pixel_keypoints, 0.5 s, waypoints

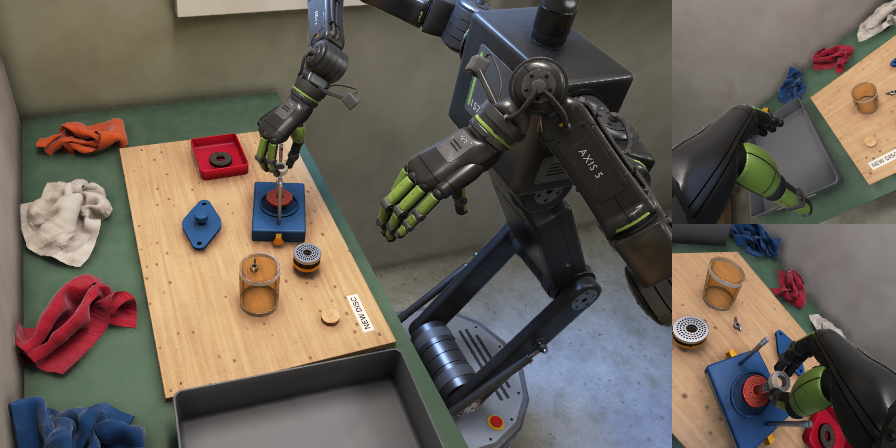R -109 -117 1264, -10 75 66, -78 36 -52, 21, tips 15 29 124, 23 64 125, 6 66 125, -10 43 56, -22 42 51. L 119 -13 857, -9 74 67, 94 -17 31, 96, tips 15 12 123, 21 -106 124, 4 -106 125, -13 -107 122, -28 -104 102. Base. Camera 926, 9 -74 -67

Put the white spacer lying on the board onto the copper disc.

R448347510450419506440425512t501511497i499495499m500494498r500500500l501500500 L604376500623474500547495500 B500500500
